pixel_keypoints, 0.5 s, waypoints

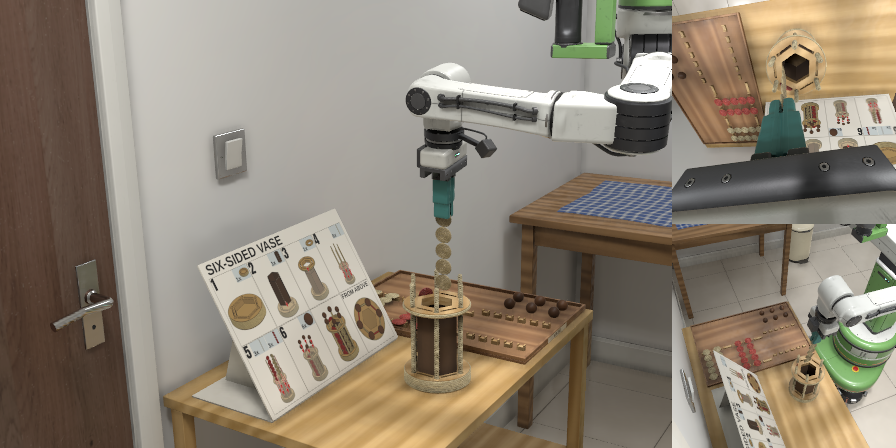R 193 -25 1640, 4 93 37, -51 34 -79, 3. Base. Camera 774, -3 -96 -28

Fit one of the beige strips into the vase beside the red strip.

R608382522612476516604482514 B500500500
